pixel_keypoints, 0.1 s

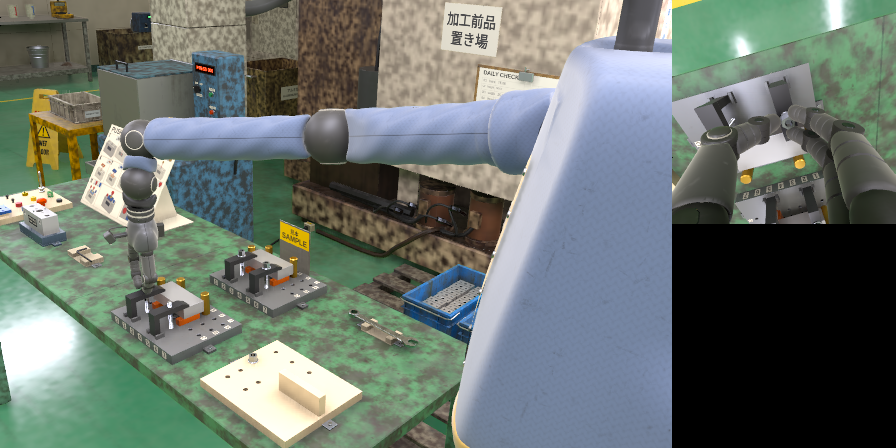R -457 141 1546, -8 88 46, -46 -44 77, 8, tips 0 -16 176, 15 14 178, -15 15 178. Base. Camera 825, 4 -92 -38

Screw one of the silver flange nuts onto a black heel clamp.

R307524500312594498310582504t500496501i500506500m500505500 B500500500
